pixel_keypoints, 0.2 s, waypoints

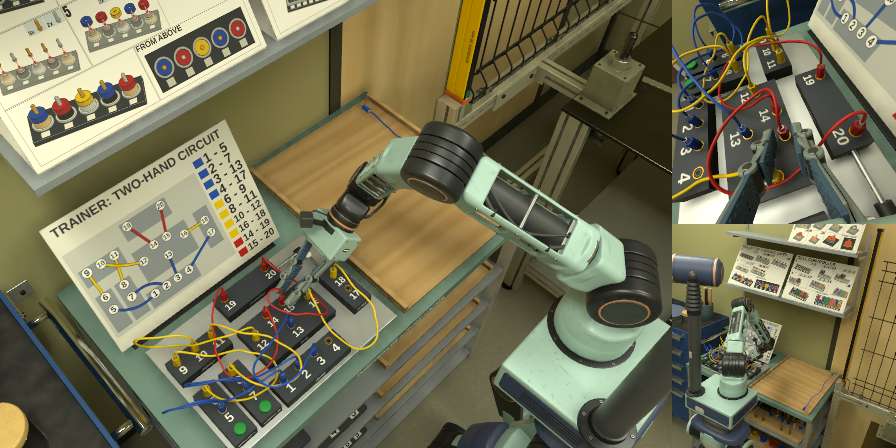R -96 137 1322, -57 76 30, -61 -64 46, 23. Base. Camera 1208, 1 -61 -80

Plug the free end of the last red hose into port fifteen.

R489518488463596489450574489 B500500500
